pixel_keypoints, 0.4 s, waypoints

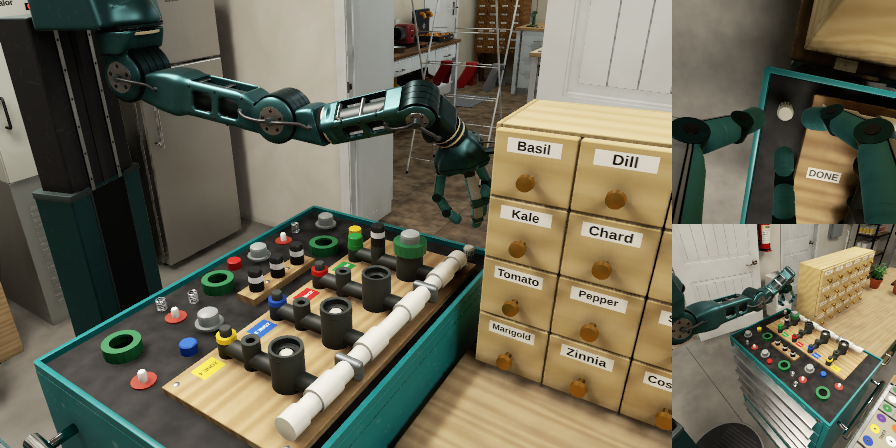R 252 -16 1012, 25 91 34, -80 39 -46, 36, tips 0 -27 152, 23 13 152, -23 13 152. Base. Camera 504, -4 -90 -42

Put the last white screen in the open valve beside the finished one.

R620428518642506518620525516t500500500i501500500m500500500 B500500500
